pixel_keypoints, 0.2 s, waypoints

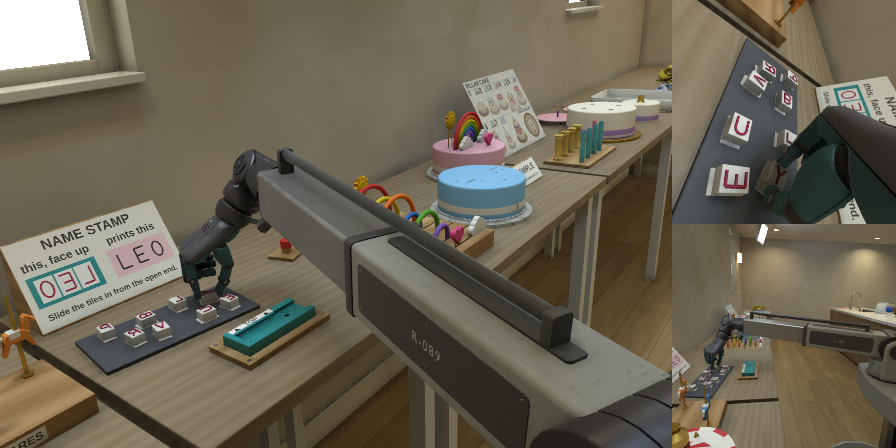R -229 118 1076, 1 88 47, -93 18 -33, 7, tips 15 29 122, 15 67 123, 6 36 86, -8 31 78, -18 32 70. Base. Camera 1358, -6 -94 -34

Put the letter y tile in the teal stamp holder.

R364510500377596499367599501t503522492i504477494m500498496r500499497l502499497 B500500500
